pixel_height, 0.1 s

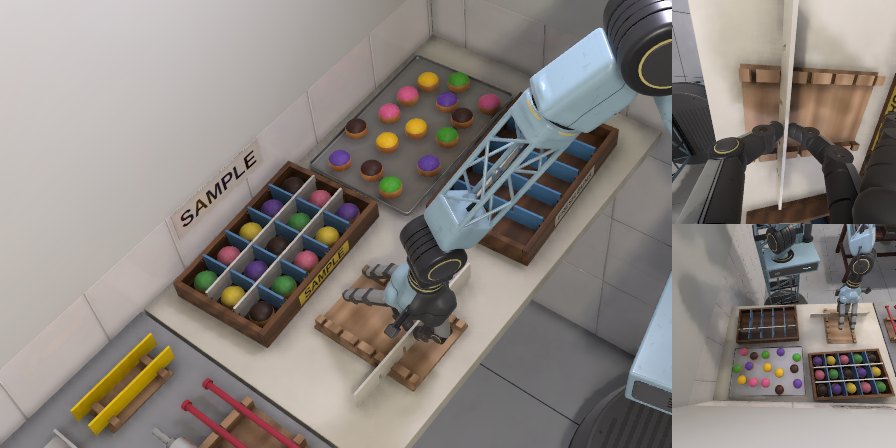R -45 1452 949, -16 98 14, -76 -21 62, 1, tips 0 -12 176, 30 124 158, 0 12 178, -30 123 158. Base. Camera 1508, -10 77 63, 99 13 0

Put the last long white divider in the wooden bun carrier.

R413317083500500500499t500513493i500492506m500480490r500493506
